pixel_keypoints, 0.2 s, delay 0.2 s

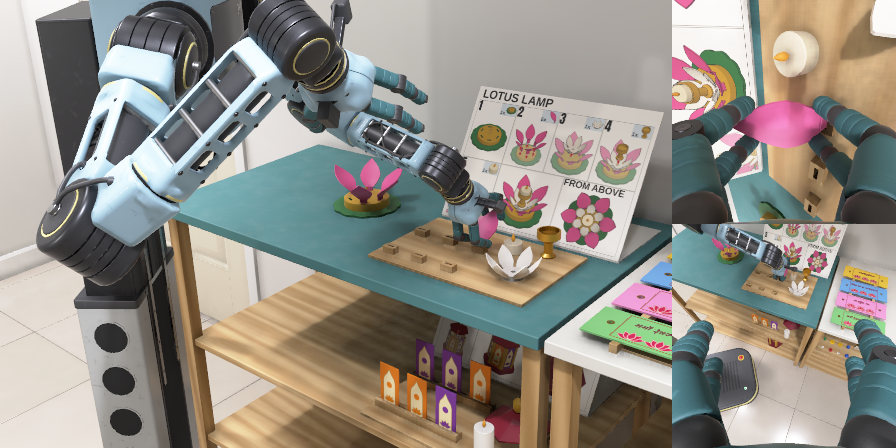R 36 -138 1054, 36 22 91, 92 5 -38, 112, tips 19 -66 131, 19 66 131, -19 66 131, -19 -66 131. L 299 6 1721, 48 48 73, -47 85 -25, 46, tips 19 31 131, 19 -31 131, -19 -31 131, -19 31 131. Base. Camera 739, -6 -92 -38

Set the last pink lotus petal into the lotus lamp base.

R492276500479331500579331500 L625458499642519501653487498t500497500i500504499m500503500r500495499 B500500500
